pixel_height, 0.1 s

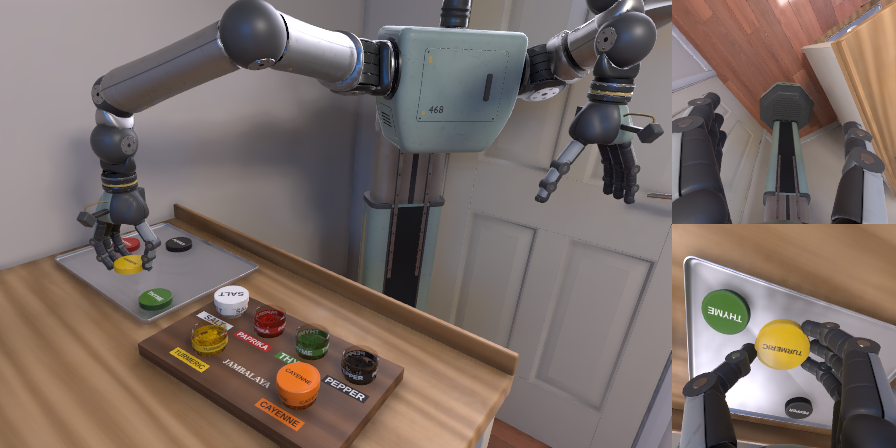R -385 434 797, -2 100 0, -96 -1 26, 55, tips 0 -38 145, 23 27 146, 0 35 146, -23 26 146. L 422 227 717, 0 100 0, -97 0 -23, 126, tips 0 76 145, 23 -74 147, 0 -74 147, -23 -74 147. Base. Camera 502, 2 39 92, 100 -5 0

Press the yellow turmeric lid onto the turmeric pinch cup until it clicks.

R137250097500496500485t500514498i500492498m500493499r500492498 L582191275500500500500 B500500500
